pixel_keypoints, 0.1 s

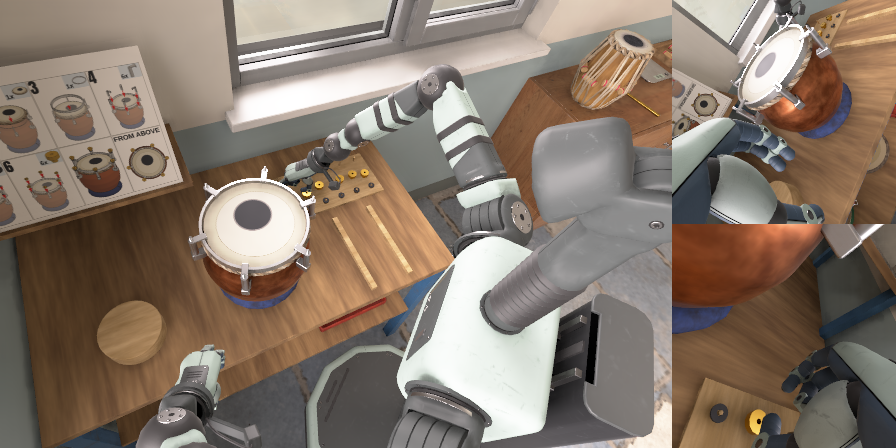R -114 -93 1129, -13 54 83, -99 -5 -12, 14, tips 14 21 91, 14 58 91, 5 36 63, -8 34 56. L -193 253 634, -10 54 84, 9 84 -53, 43, tips 13 -12 105, 20 -67 105, 5 -67 105, -8 -34 55. Base. Camera 1012, 13 -54 -83

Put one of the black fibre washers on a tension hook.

R461421530463461527455460528t500500500i500500500m500500500r500500500 L365708500377764502380707498t500500500i500500500m500499500r500500500
